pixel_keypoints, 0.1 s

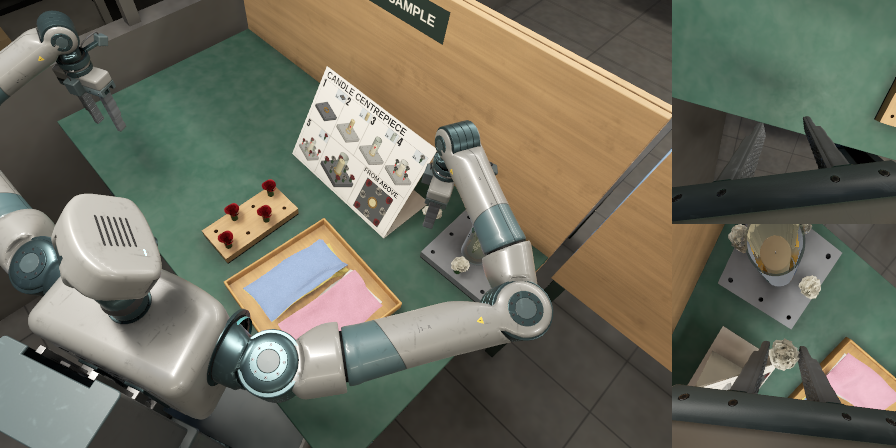R 235 -23 1083, -1 54 84, -37 78 -51, 46. L -601 -272 1166, -1 54 84, 92 33 -20, 61. Base. Camera 1078, 1 -54 -84

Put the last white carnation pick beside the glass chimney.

R625435513616467510609492515 L253291500 B500500500
